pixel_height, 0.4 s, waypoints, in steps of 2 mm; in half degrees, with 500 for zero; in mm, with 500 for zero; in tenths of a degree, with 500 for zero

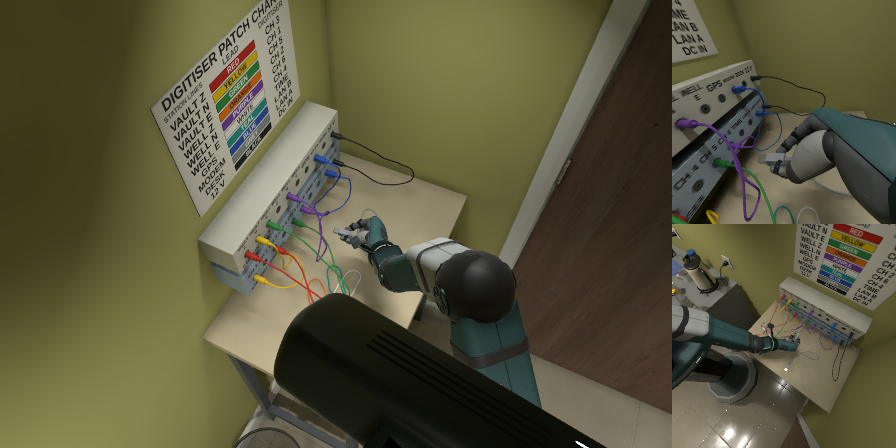R -13 981 655, -72 60 36, 49 6 87, 2, tips 12 35 124, 16 58 126, 7 45 63. Base. Camera 2004, -3 82 57, 100 4 0

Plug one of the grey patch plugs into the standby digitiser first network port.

R346232512500500500498t503516495i502485494m500500500 B500500500
